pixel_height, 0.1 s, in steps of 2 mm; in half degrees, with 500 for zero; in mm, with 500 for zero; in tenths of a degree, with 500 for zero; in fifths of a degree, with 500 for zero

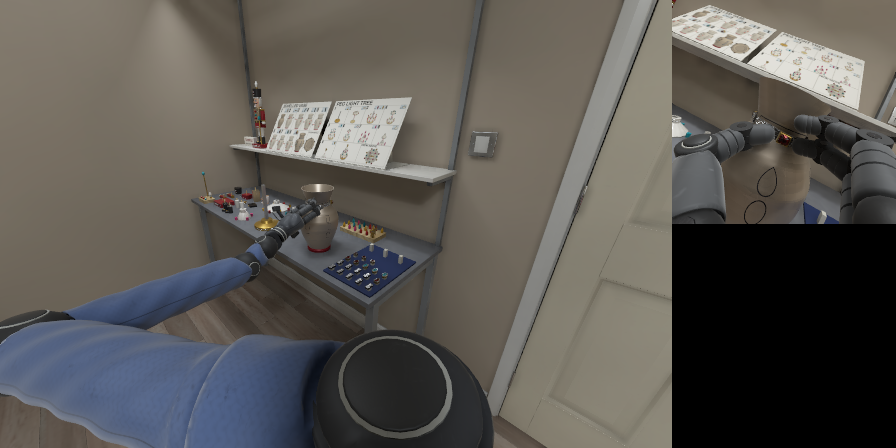R -103 319 961, 47 -28 84, 75 -37 -54, 21, tips 0 -23 159, 15 21 160, -15 21 160. Base. Head -72 22. Camera 1284, 0 38 92, 100 0 0

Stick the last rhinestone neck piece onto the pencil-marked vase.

R309203484t500500500i500500500m500500500 B500500500 E500500
